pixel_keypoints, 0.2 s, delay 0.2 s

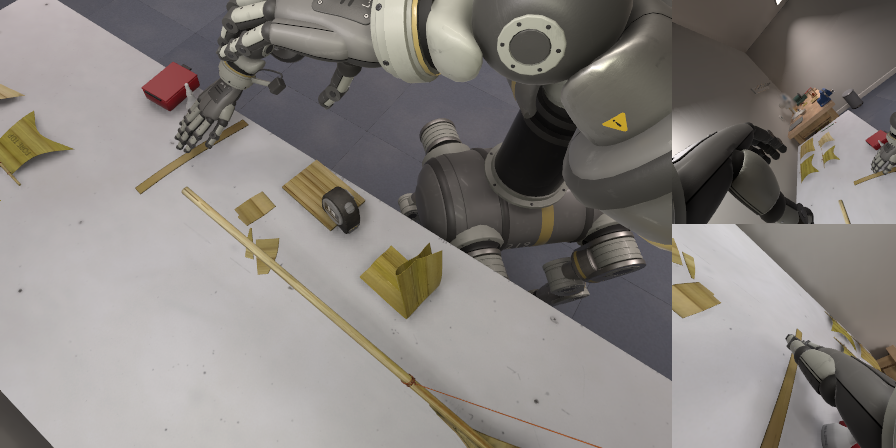R -215 -176 891, -4 46 89, -81 51 -30, 26, tips 47 87 62, 22 122 80, 4 129 85, -15 122 82, -33 101 74. L -38 -128 369, -42 26 87, 80 56 21, 66, tips 12 0 104, 18 -79 105, 4 -78 106, -11 -79 102, -23 -80 90. Camera 1466, 1 -49 -87

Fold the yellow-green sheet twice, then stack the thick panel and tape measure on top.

R382324524402380519383392523t500500500i500498502m500500500r500500500l500502497 L519114500496314502406208499i500500500m500500500r500500500l500500500
